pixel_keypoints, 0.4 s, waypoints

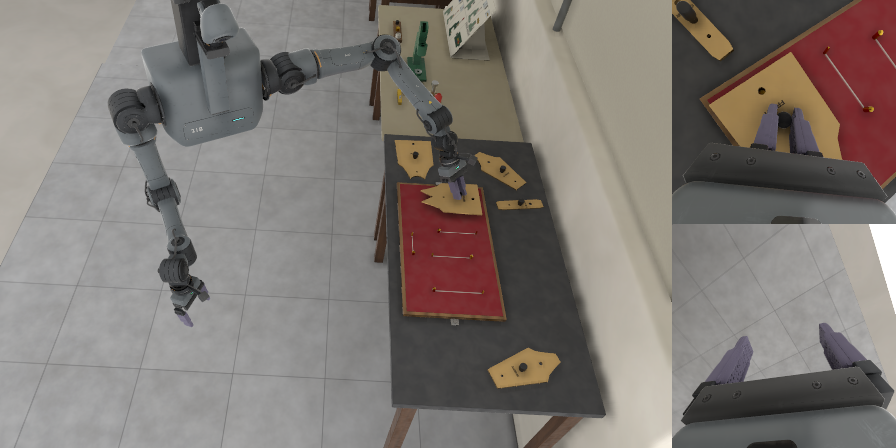R -444 273 1795, 14 66 74, -37 72 -58, 94. L 438 -106 1990, 34 85 41, -73 51 -46, 21. Base. Camera 2315, 5 -63 -77

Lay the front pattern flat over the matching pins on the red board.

R348593500 L613410501620457504623453499 B500500500
